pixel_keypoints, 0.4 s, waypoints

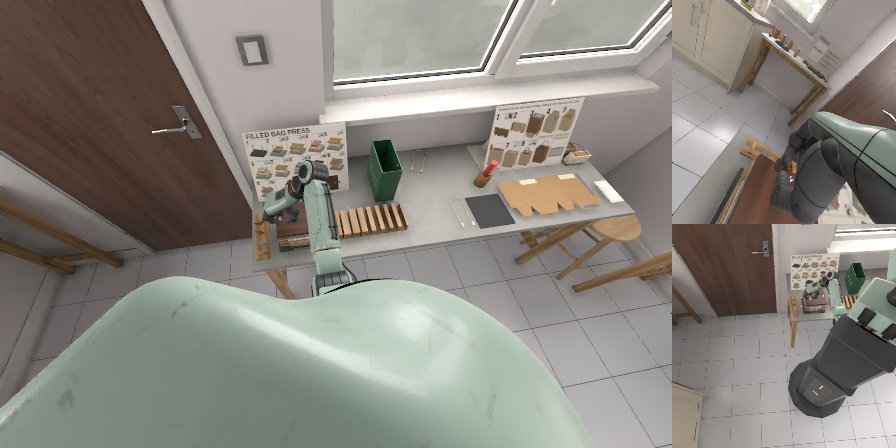R -196 -8 906, -4 51 86, -100 4 -7, 6, tips 22 37 129, 24 72 131, 8 53 80, -13 50 72. Base. Head 34 60. Camera 1661, 0 -50 -86

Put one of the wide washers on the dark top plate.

R460455521466484518462485519t500503499i501497498m500500502r500500500 B500500500
